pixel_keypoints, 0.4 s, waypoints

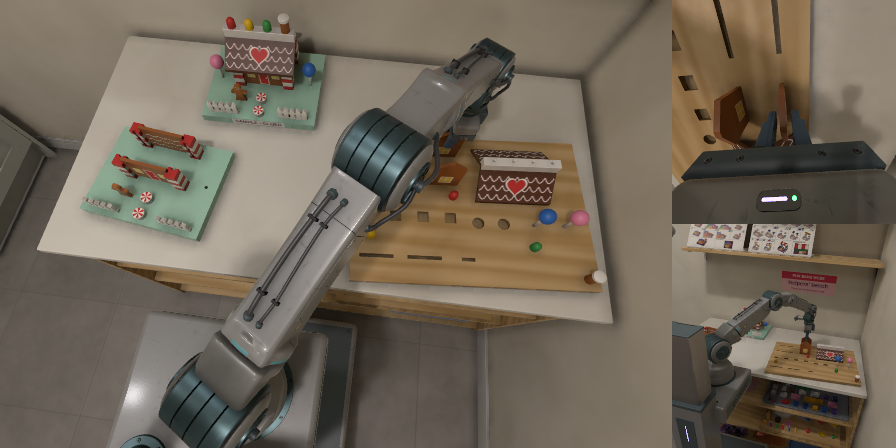R 265 -201 821, 0 34 94, 4 -94 34, 20. Base. Camera 797, 0 -34 -94

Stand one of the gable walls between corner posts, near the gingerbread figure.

R630319495612375499612364491 B500500500
